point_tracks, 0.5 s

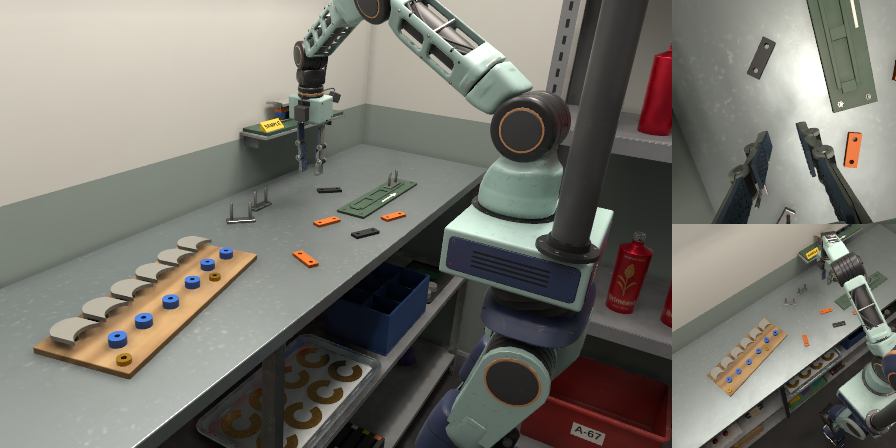R -65 -155 1468, -2 89 45, 85 25 -46, 36. Base. Camera 531, 6 -92 -38
0: (309.9, 119.0, 1.414)
1: (301.0, 161.7, 1.481)
2: (319.0, 166.0, 1.455)
base: (0.000, 0.000, 0.000)

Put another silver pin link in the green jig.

0: (264.2, 121.7, 1.371)
1: (257.7, 165.2, 1.440)
2: (275.5, 169.7, 1.414)
